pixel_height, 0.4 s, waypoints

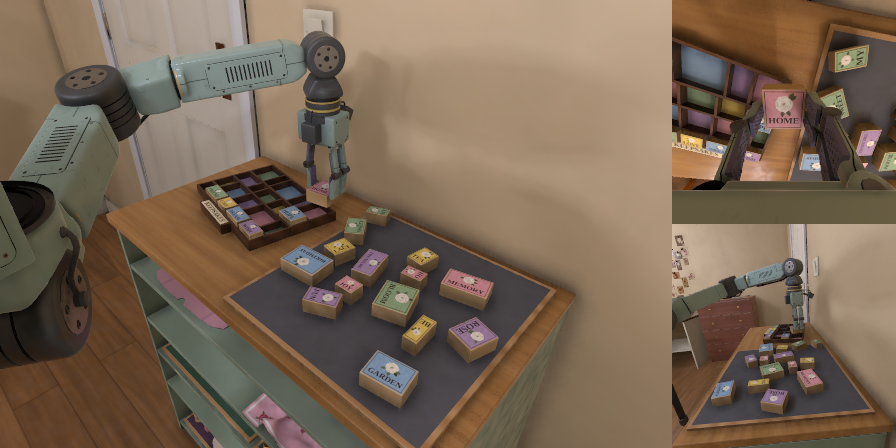R -23 401 787, 0 100 0, 82 0 -58, 51. Base. Camera 494, 0 53 84, 100 0 0

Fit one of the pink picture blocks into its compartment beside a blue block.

R313186076500540501490 B499500500
